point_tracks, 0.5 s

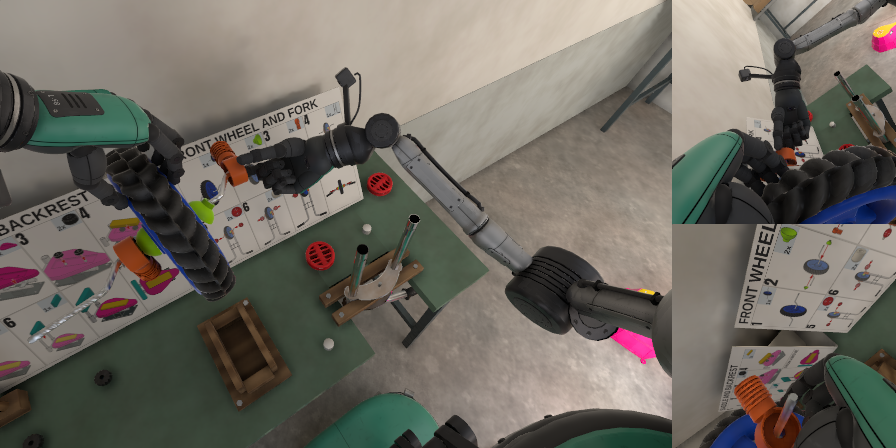R -144 -91 572, -91 21 -36, -33 19 93, 28, tips 14 18 124, 14 76 126, 7 45 63, -10 43 56, -22 42 51. L -215 -44 414, -9 48 87, -74 55 -38, 44, tips 15 -17 125, 21 -76 126, 4 -76 125, -12 -75 122, -28 -71 109. Base. Camera 804, 5 -54 -84
0: (314.3, 153.9, 0.616)
1: (244.6, 159.2, 0.550)
2: (241.7, 169.6, 0.595)
3: (0.014, 0.018, 0.124)
4: (0.014, 0.076, 0.126)
5: (0.007, 0.045, 0.063)
6: (-0.010, 0.043, 0.056)
7: (-0.022, 0.042, 0.051)
10: (92.9, 102.9, 0.309)
11: (117.0, 199.5, 0.401)
12: (170.3, 170.4, 0.426)
13: (0.015, -0.017, 0.125)
14: (0.021, -0.076, 0.126)
15: (0.004, -0.076, 0.125)
16: (-0.012, -0.075, 0.122)
17: (-0.028, -0.071, 0.109)
base: (0.000, 0.000, 0.000)

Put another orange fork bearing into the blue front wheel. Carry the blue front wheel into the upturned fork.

0: (322.7, 148.4, 0.623)
1: (254.9, 152.6, 0.556)
2: (251.2, 163.9, 0.602)
3: (0.015, 0.016, 0.124)
4: (0.015, 0.078, 0.126)
5: (0.007, 0.044, 0.073)
6: (-0.010, 0.040, 0.065)
7: (-0.022, 0.040, 0.058)
10: (92.3, 101.3, 0.307)
11: (123.1, 195.0, 0.402)
12: (164.3, 172.6, 0.421)
13: (0.017, -0.064, 0.106)
14: (0.020, -0.048, 0.118)
15: (0.005, -0.059, 0.119)
16: (-0.012, -0.069, 0.121)
